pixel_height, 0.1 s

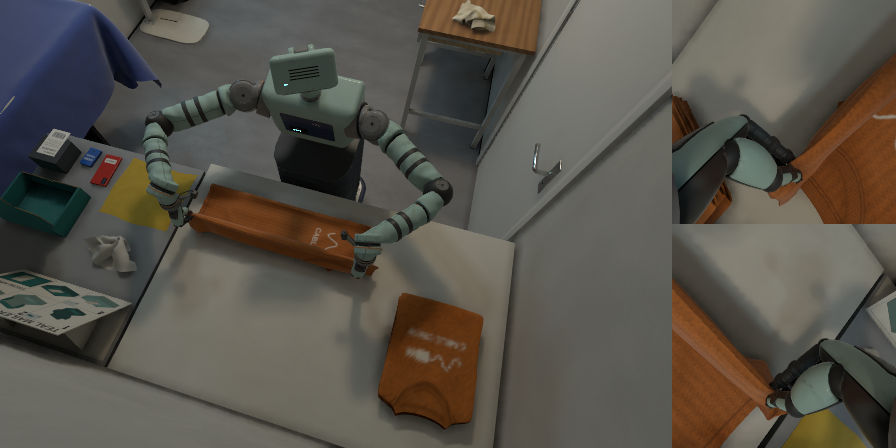R -498 1224 593, 15 86 49, -24 51 -82, 0, tips 12 30 105, 18 41 105, 3 42 105. L 87 1223 419, 14 86 49, 25 -51 82, 0, tips 13 -31 105, 18 -42 105, 3 -42 106. Base. Camera 1315, 1 91 42, 100 -1 0

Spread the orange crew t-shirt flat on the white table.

R188218086501500500500t507543472i495471481m502485491 L358266085501500500500t507456471i496529481m502515491 B500500500
